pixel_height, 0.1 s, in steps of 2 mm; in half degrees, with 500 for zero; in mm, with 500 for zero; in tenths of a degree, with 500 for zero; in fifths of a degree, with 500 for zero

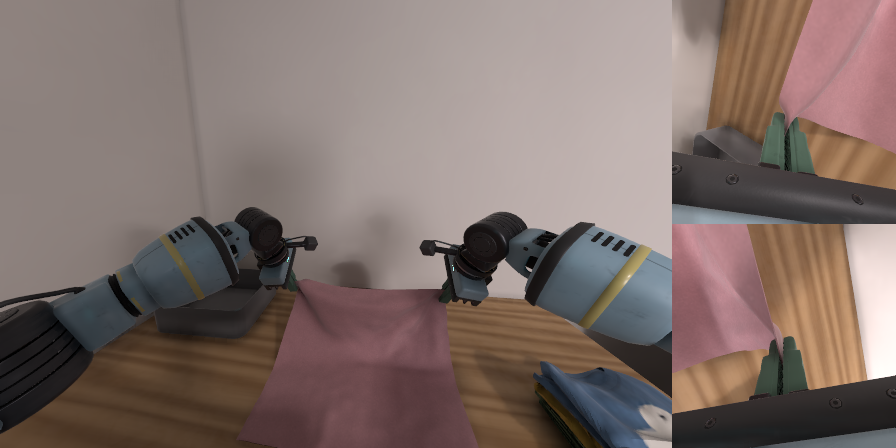R 252 272 475, -6 84 54, 19 -53 83, 2. L -110 273 530, 19 84 51, -6 53 -85, 3. Base. Head 8 12. Camera 1209, 0 21 98, 100 0 0

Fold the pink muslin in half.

R443295469500500500498 L292284468500500500497
